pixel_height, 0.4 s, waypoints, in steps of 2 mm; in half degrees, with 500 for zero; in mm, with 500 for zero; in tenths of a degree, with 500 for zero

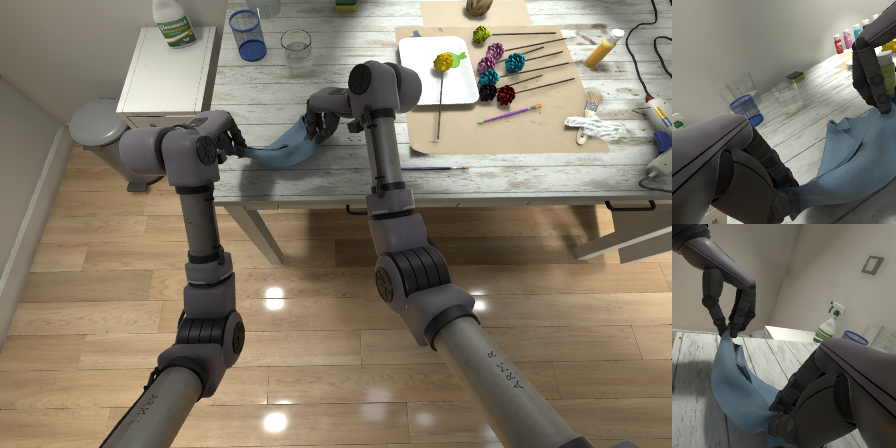R -46 567 435, -30 95 -12, -77 -17 62, 0, tips 14 37 125, 21 51 126, 5 51 126, -11 47 122, -28 49 109. L -213 568 405, 23 96 14, -9 17 -98, 0, tips 15 -35 125, 21 -50 126, 5 -51 126, -11 -47 122, -28 -48 109. Base. Camera 1419, 0 93 36, 100 0 0

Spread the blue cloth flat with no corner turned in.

R327126460506507512500t506538480i498477489m500489494r500500500l500501500 L242135460511517493499t506462481i498521490m500511494r500500500l500499500
